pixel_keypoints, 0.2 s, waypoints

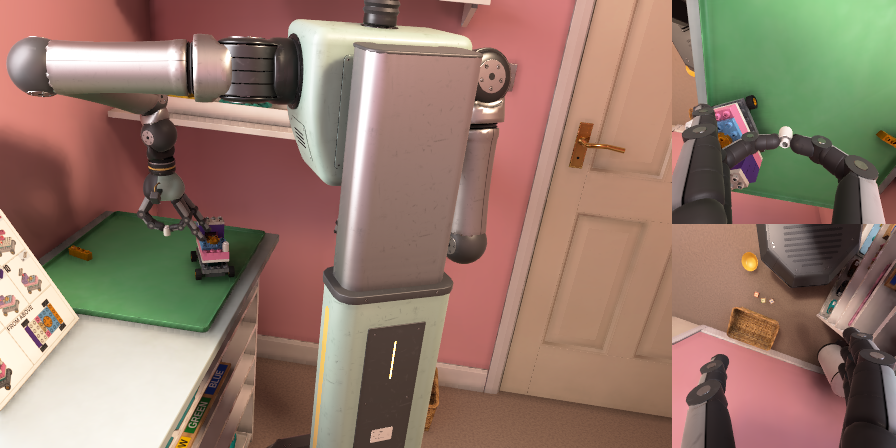R 81 16 1569, -9 92 39, -94 6 -34, 126, tips 0 -75 145, 23 74 147, 0 74 147, -23 74 147. L -397 16 1366, -4 91 40, -100 -4 0, 10, tips 0 15 129, 23 -85 143, 0 -12 130, -23 -88 140. Base. Camera 716, 9 -92 -39

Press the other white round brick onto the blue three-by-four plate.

R533445501553505501504509501 L349435501349507500357507500t500485491i500495497m500524483r500502501 B500500500
